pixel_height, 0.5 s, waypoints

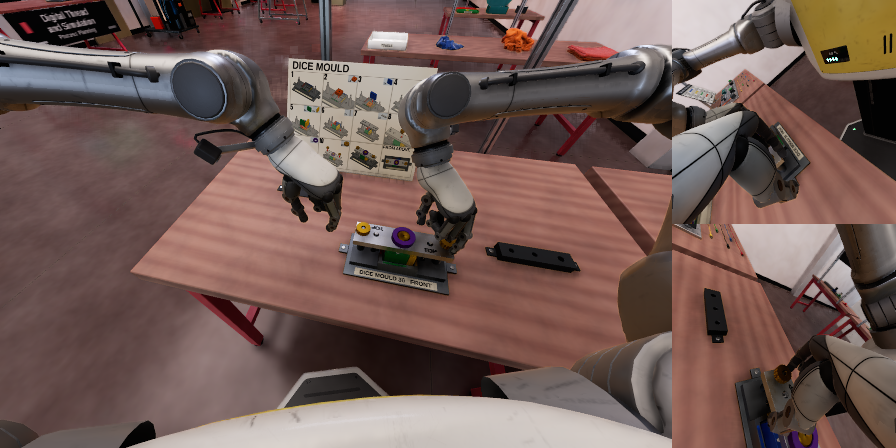R 208 365 288, -2 100 -1, 50 0 -86, 43, tips 13 14 134, 13 100 135, 7 47 80, -11 43 71. L -37 315 272, 0 100 0, -93 0 38, 23, tips 14 -24 134, 16 -78 136, 7 -47 80, -11 -44 71. Base. Camera 467, 0 77 64, 100 0 0

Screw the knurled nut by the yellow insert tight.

R446238102502493498497t500502500i503498501m500500500r500500500 L315220152500500500499t500500500i500501500m500500500r500500500 B500500500
